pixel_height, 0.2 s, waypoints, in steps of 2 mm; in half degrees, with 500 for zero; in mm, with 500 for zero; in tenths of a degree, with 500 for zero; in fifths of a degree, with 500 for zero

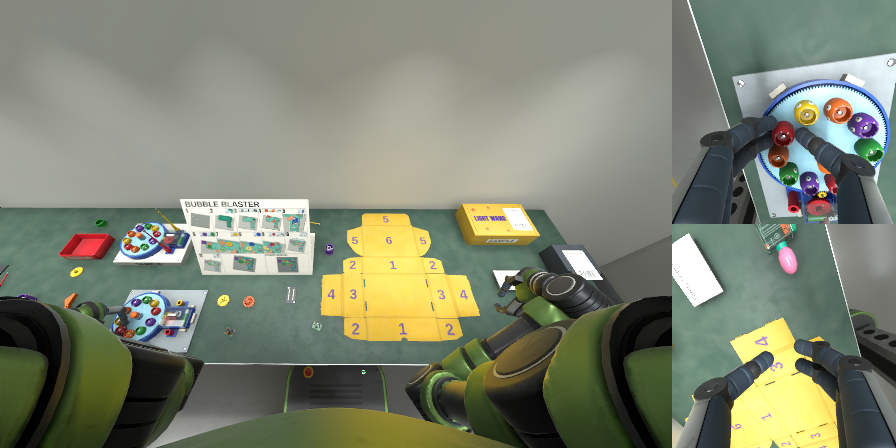R 481 652 197, 0 100 0, -34 0 -94, 22, tips 0 -20 146, 12 19 147, -12 19 147. L -681 763 140, -1 100 -3, 23 3 97, 21, tips 0 21 146, 12 -16 147, -12 -18 147. Base. Head 0 54. Camera 1565, 0 81 58, 100 0 0

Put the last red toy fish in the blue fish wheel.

R502299456500500500501t500500500i500500500m500500500 L118328401500500500505t500502500i500498500m500498500 B500500500
